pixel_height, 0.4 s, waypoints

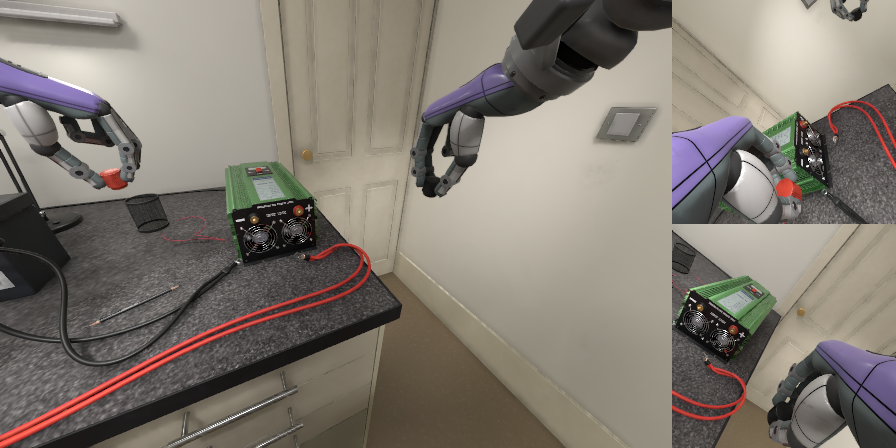R 134 96 296, 0 99 17, -36 -16 92, 14, tips 14 33 124, 23 63 125, 5 62 125, -10 43 56. L -306 85 300, -1 98 20, -70 14 -70, 14, tips 17 -32 125, 25 -61 125, 8 -61 125, -10 -43 56. Base. Head 0 29. Camera 348, 0 48 88, 100 0 0

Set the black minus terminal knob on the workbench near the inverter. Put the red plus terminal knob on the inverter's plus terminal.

R420187243499500500486t503528489i498484494m500487494r500499501 L109173263500500500486t503469487i497514495m497516492r500500500 B500500500
